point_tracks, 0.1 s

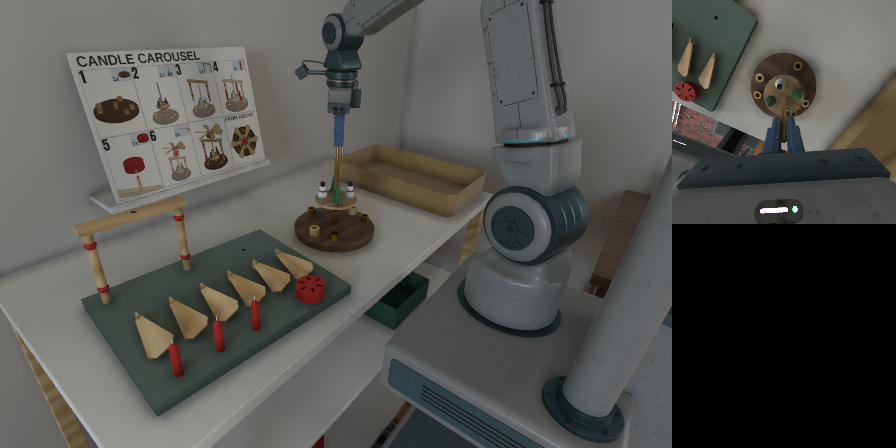R 6 -195 904, -4 87 48, 8 -48 87, 7. Base. Camera 504, 4 -88 -48
0: (340.0, 84.9, 0.846)
1: (337.4, 140.7, 0.892)
2: (338.2, 137.3, 0.916)
base: (0.000, 0.000, 0.000)

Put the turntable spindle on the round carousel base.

0: (340.0, 87.1, 0.850)
1: (337.3, 142.2, 0.898)
2: (337.9, 139.6, 0.916)
base: (0.000, 0.000, -0.001)
